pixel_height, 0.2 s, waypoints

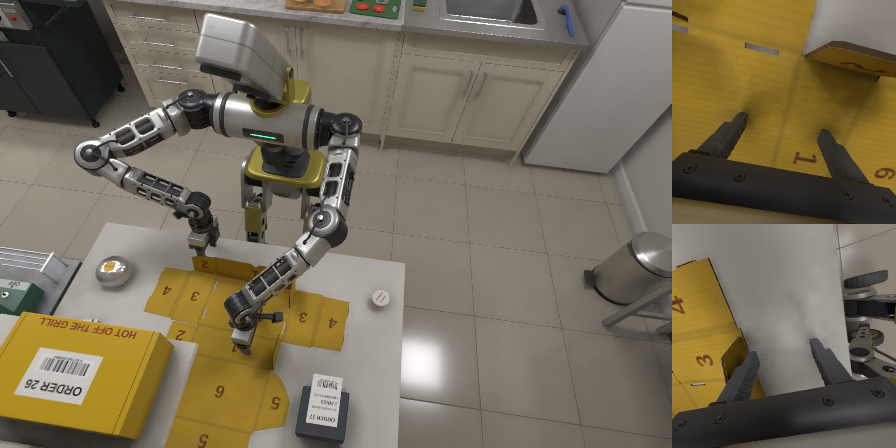R -373 1089 617, -6 98 -17, 18 17 97, 65. L -201 1103 355, 0 100 0, -19 0 -98, 90. Base. Camera 1118, 3 83 56, 100 -4 0

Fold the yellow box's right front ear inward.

R204262028501499497504 L252335002500500500499 B500500500
